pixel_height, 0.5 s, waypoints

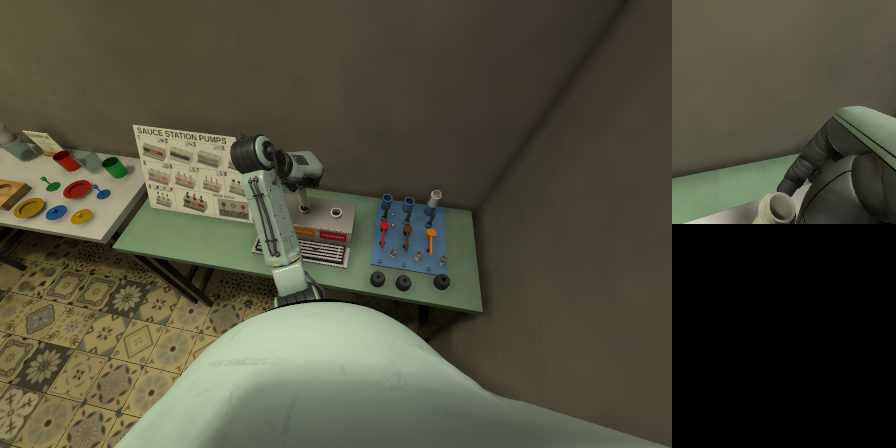R -101 603 549, -12 98 17, 82 0 57, 17, tips 19 31 148, 20 81 150, 8 54 76, -14 52 68. Base. Head -8 56. Camera 845, 0 83 56, 100 0 0

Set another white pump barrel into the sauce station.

R302195187502500500485t500508498i501491498m500500500r500500500 B500500500
